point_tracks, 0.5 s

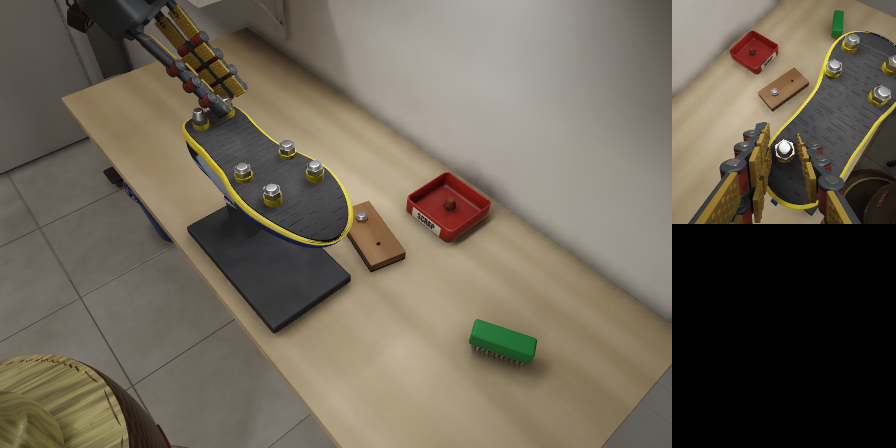R -149 -167 663, 59 61 53, -19 74 -65, 27. Camera 632, -1 -66 -75
0: (146.1, 15.5, 0.599)
1: (225.0, 82.4, 0.678)
2: (212.8, 103.6, 0.648)

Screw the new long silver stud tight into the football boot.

0: (140.0, 31.2, 0.574)
1: (215.6, 83.7, 0.676)
2: (221.9, 103.9, 0.646)
